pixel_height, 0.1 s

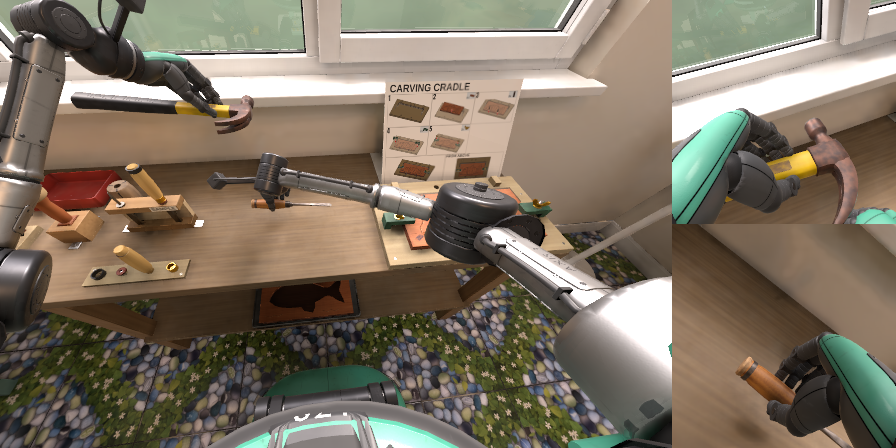R -170 461 427, -10 99 4, -20 -6 98, 22, tips 15 28 124, 21 65 125, 4 64 126, -13 61 122, -27 61 109. L -264 238 499, 48 87 10, 10 6 -99, 21, tips 15 -30 124, 21 -66 126, 4 -66 126, -13 -65 122, -28 -65 109. Base. Head -6 44. Camera 499, 1 79 61, 100 -2 0

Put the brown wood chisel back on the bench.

R272202034500499500485t502525491i500485495m501491496r500498499l500500500 L211105264500500500485t500476490i500516495m500506498r501503499l500502499 B500500500
